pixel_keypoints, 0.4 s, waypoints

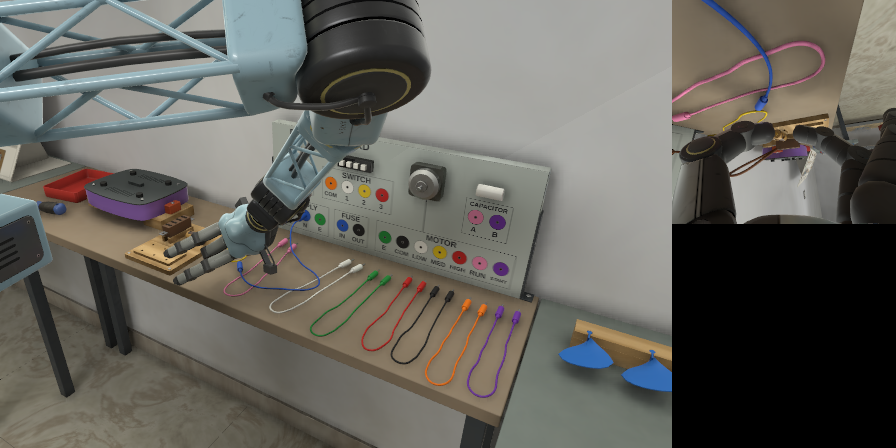R -238 70 1060, -51 44 74, -76 17 -62, 22, tips 0 -24 158, 30 124 157, 0 21 160, -30 125 157. Camera 601, 2 -89 -45

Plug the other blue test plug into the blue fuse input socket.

R409523508410550516389553522t500500500i500501499m500500501r500500499
